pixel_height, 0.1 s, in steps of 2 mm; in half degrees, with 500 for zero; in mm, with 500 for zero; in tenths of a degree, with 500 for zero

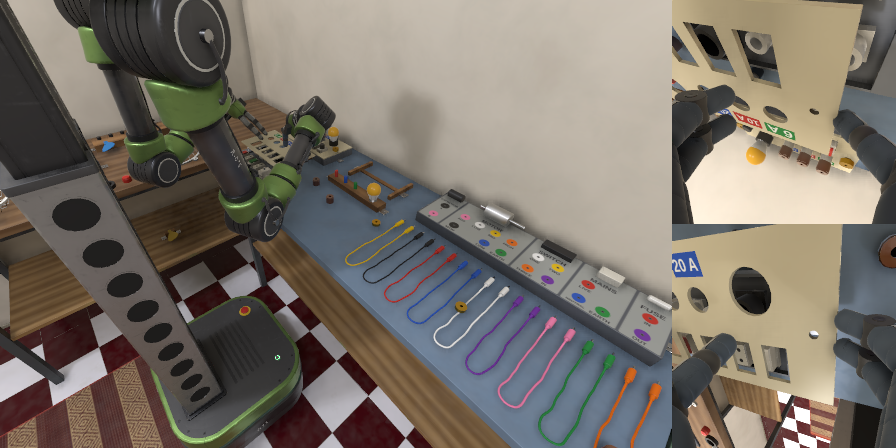R -148 497 954, -26 91 32, 58 41 -71, 70, tips 0 -44 146, 12 43 146, -12 44 147. L -291 500 1105, 62 79 -3, -42 36 83, 70, tips 0 45 146, 12 -42 147, -12 -42 147. Base. Camera 1413, 0 65 76, 100 0 0

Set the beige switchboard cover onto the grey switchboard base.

R276153451501500501485t500499500i500492499m500491499 L245136449500500500485t500490500i500500500m500500500 B500500500
